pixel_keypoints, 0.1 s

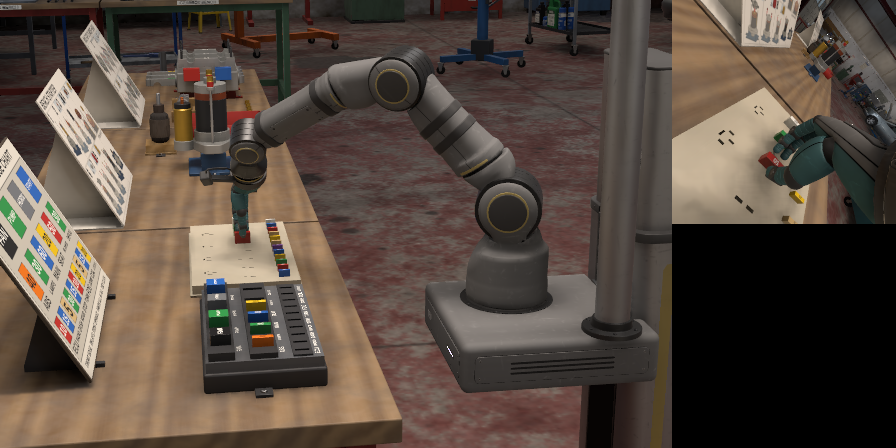R -174 8 2079, 2 96 29, -14 -28 95, 18, tips 13 24 104, 20 54 106, 5 55 105. Base. Camera 628, -1 -96 -29

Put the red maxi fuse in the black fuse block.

R403414500407512502405504499t499500500i500500500m500500500 B500500500
